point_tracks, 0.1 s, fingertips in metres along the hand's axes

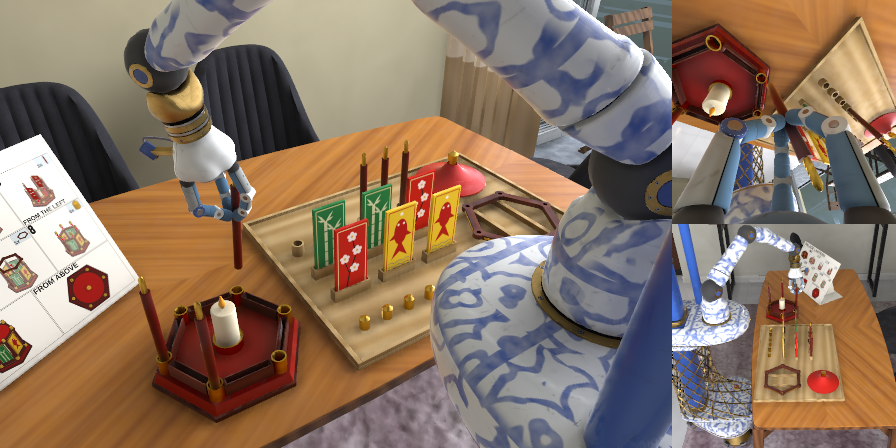R -160 -19 792, 21 70 68, 71 -59 38, 5, tips 0 -7 143, 12 4 145, -11 3 145. Base. Camera 1366, -1 -82 -57
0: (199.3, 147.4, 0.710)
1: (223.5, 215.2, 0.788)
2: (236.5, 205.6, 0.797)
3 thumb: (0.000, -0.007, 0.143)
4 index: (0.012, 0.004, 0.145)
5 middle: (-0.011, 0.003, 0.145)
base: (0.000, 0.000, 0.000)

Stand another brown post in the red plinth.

0: (189.8, 159.9, 0.702)
1: (216.9, 225.6, 0.781)
2: (227.4, 217.8, 0.789)
4 index: (0.004, 0.002, 0.141)
5 middle: (-0.003, 0.002, 0.141)
